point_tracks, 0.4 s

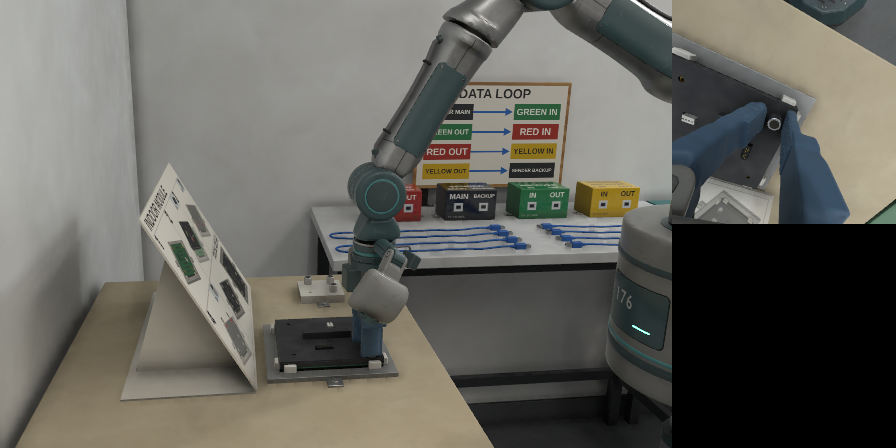R 53 191 1044, -2 96 27, 27 26 -93, 24. Base. Camera 498, 2 -96 -27
0: (372.0, 272.9, 1.012)
1: (364.9, 339.9, 1.064)
2: (373.8, 352.0, 1.024)
base: (0.000, 0.000, 0.000)

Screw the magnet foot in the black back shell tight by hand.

0: (375.5, 271.1, 1.019)
1: (359.7, 341.4, 1.057)
2: (386.5, 345.9, 1.044)
